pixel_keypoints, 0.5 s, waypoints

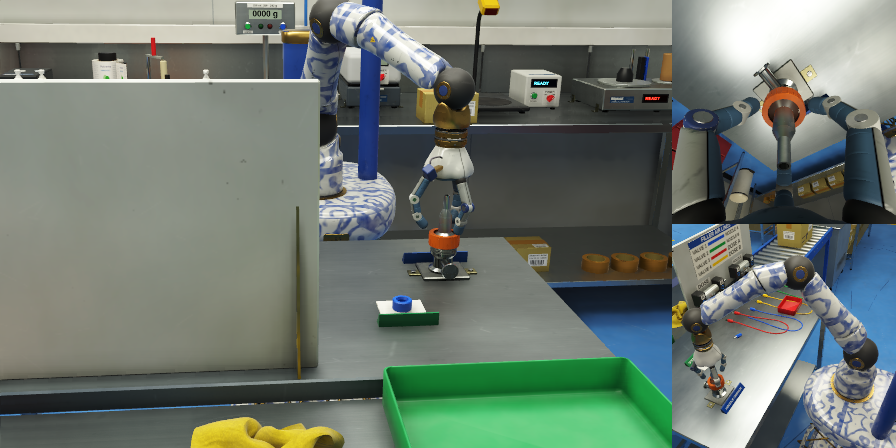R 207 -4 1410, -2 95 32, -49 -29 82, 63, tips 0 -39 146, 34 20 147, -34 20 146. Base. Camera 1400, 1 -95 -32

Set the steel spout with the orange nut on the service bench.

R611399499615500500601483498t500506500i495497500m505496500 B500500500
